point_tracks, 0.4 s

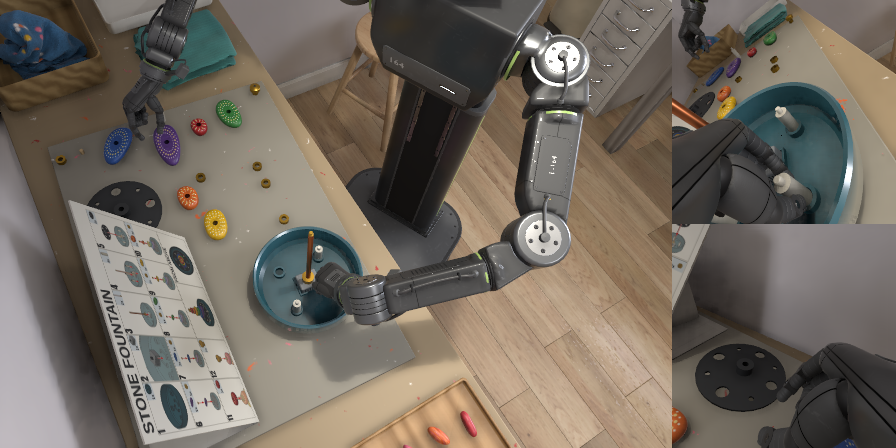R -402 -198 1150, 10 78 61, -84 39 -37, 15, tips 13 20 104, 13 59 106, 5 36 62, -9 34 55, -18 33 50. L 1 129 1081, 1 42 91, 69 65 -32, 5, tips 13 -27 104, 13 -50 105, 5 -38 52, -9 -35 47, -18 -35 43. Base. Camera 1068, 7 -47 -88
0: (130.5, 78.6, 1.077)
1: (157.0, 128.7, 1.157)
2: (141.0, 134.1, 1.144)
3: (0.013, 0.020, 0.104)
4: (0.013, 0.059, 0.106)
5: (0.005, 0.036, 0.062)
6: (-0.009, 0.034, 0.055)
7: (-0.018, 0.033, 0.050)
10: (334.9, 265.7, 0.972)
11: (339.9, 290.7, 1.077)
12: (331.6, 282.3, 1.085)
13: (0.013, -0.027, 0.104)
14: (0.013, -0.050, 0.105)
15: (0.005, -0.038, 0.052)
16: (-0.009, -0.035, 0.047)
17: (-0.018, -0.035, 0.043)
base: (0.000, 0.000, 0.000)

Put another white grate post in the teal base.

0: (130.6, 78.5, 1.077)
1: (157.0, 128.7, 1.157)
2: (141.0, 134.1, 1.144)
3: (0.013, 0.019, 0.104)
4: (0.012, 0.060, 0.105)
10: (334.8, 267.2, 0.979)
11: (339.0, 291.1, 1.084)
12: (332.2, 284.3, 1.090)
13: (0.014, -0.038, 0.100)
14: (0.015, -0.039, 0.101)
